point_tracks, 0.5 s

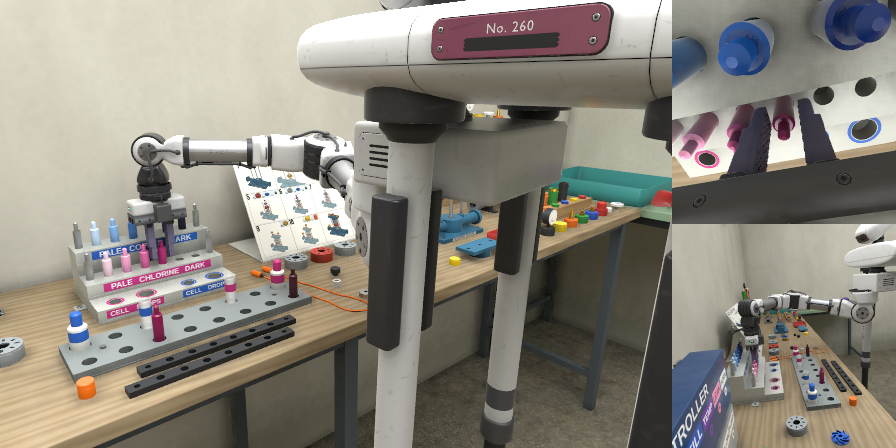R -383 60 1073, 1 96 28, 78 -18 60, 26. Base. Camera 1292, 0 -96 -28
0: (154.7, 197.3, 1.039)
1: (150.3, 252.7, 1.059)
2: (171.0, 248.2, 1.087)
base: (0.000, 0.000, 0.000)

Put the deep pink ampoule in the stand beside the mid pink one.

0: (150.6, 166.3, 0.993)
1: (144.1, 225.3, 1.011)
2: (169.6, 220.6, 1.043)
